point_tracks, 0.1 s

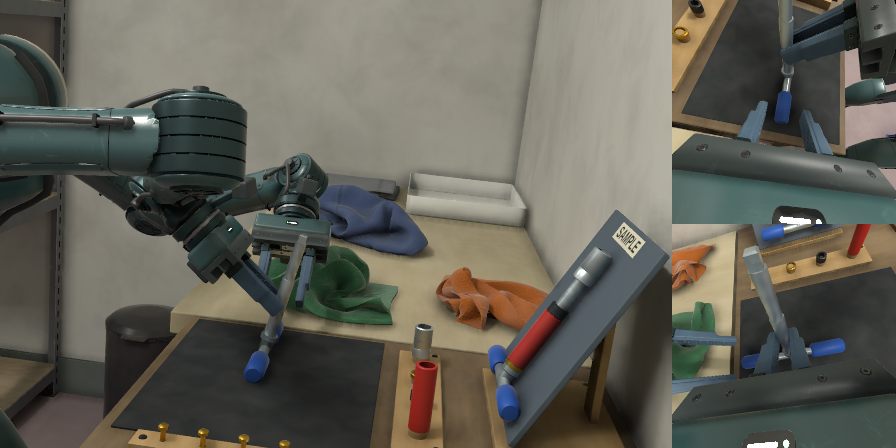R -79 100 1054, 68 72 11, -8 22 -97, 16. L -78 99 1149, -13 81 -57, -99 -12 7, 46. Base. Camera 420, 10 -97 -23
0: (208.0, 233.4, 1.041)
1: (275.4, 296.4, 1.071)
2: (271.2, 305.1, 1.036)
10: (293.1, 223.9, 1.216)
11: (255.8, 290.7, 1.151)
12: (302.5, 296.5, 1.146)
base: (0.000, 0.000, 0.000)

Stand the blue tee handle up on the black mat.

0: (208.8, 234.8, 1.042)
1: (274.7, 300.0, 1.065)
2: (272.3, 304.9, 1.046)
10: (290.2, 235.9, 1.210)
11: (256.1, 304.2, 1.144)
12: (296.8, 309.2, 1.140)
